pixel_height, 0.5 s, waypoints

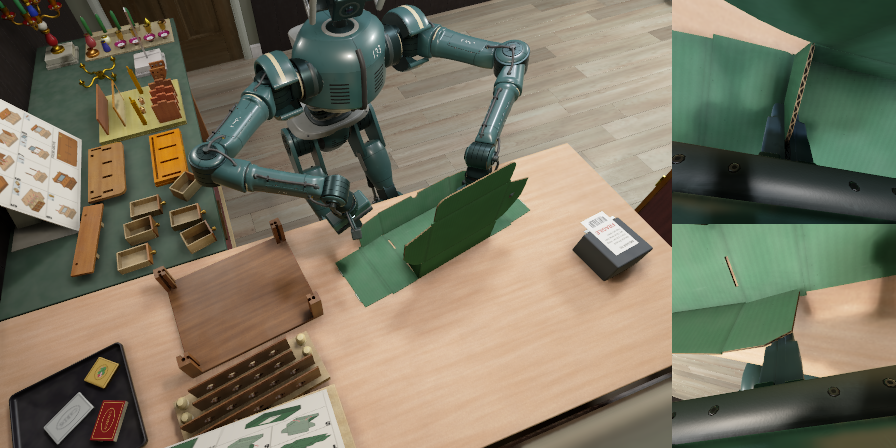R 17 915 628, 26 95 16, -82 30 -49, 0. L 349 946 671, 13 97 -21, -86 0 -50, 2. Base. Camera 968, -4 82 57, 100 5 0

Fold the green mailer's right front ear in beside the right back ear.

R386232068508500487500 L473220003504502501498 B500500500
